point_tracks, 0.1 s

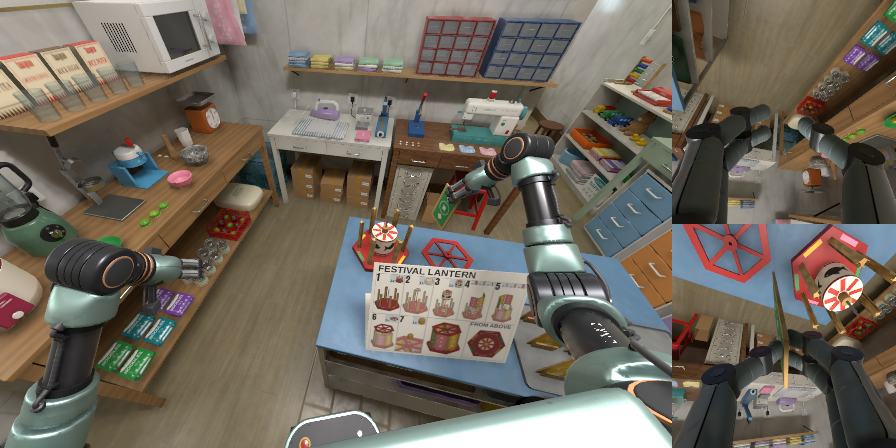R 372 -84 729, -21 34 92, -95 14 -27, 0, tips 0 -8 144, 12 7 146, -12 7 146. L -363 116 561, -7 24 97, -99 11 -10, 26, tips 0 22 145, 12 -21 147, -12 -20 146. Base. Camera 804, 0 -69 -73
0: (484.2, 176.2, 0.619)
1: (456.2, 195.8, 0.731)
2: (451.0, 196.5, 0.726)
3: (0.000, -0.008, 0.144)
4: (0.012, 0.007, 0.146)
5: (-0.012, 0.007, 0.146)
10: (149.8, 268.7, 0.445)
11: (174.4, 272.4, 0.558)
12: (194.5, 269.9, 0.563)
13: (0.000, 0.022, 0.145)
14: (0.012, -0.021, 0.147)
15: (-0.012, -0.020, 0.146)
base: (0.000, 0.000, 0.000)

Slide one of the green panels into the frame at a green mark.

0: (484.4, 176.2, 0.619)
1: (456.4, 195.8, 0.732)
2: (451.2, 196.5, 0.727)
3: (0.000, 0.020, 0.126)
4: (0.012, -0.016, 0.133)
5: (-0.012, -0.016, 0.133)
10: (150.2, 268.5, 0.445)
11: (174.8, 272.2, 0.559)
12: (194.8, 269.8, 0.563)
14: (0.012, -0.022, 0.146)
15: (-0.012, -0.021, 0.146)
base: (-0.006, -0.009, 0.093)
